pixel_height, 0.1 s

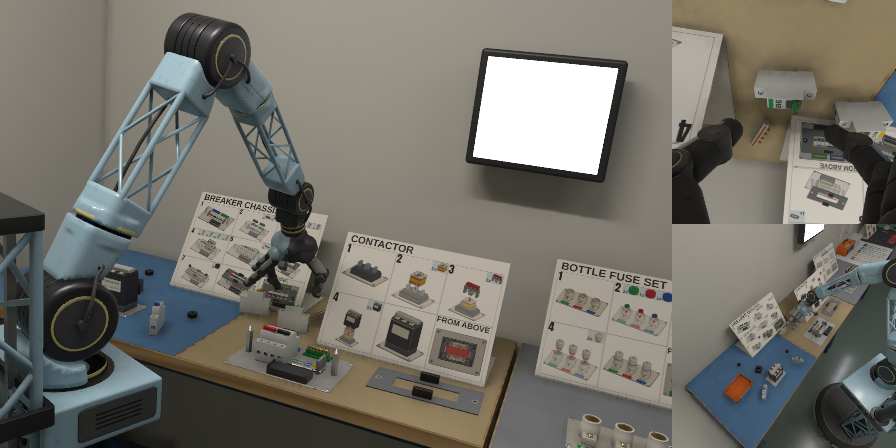R -44 556 1606, 11 93 36, -96 0 28, 83, tips 0 -54 176, 30 122 160, 0 52 178, -30 124 157. Base. Camera 680, 2 23 97, 99 -11 0

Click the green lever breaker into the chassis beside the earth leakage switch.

R295289113500500500498t500502500i500504496m500498500r500500500 B500500500
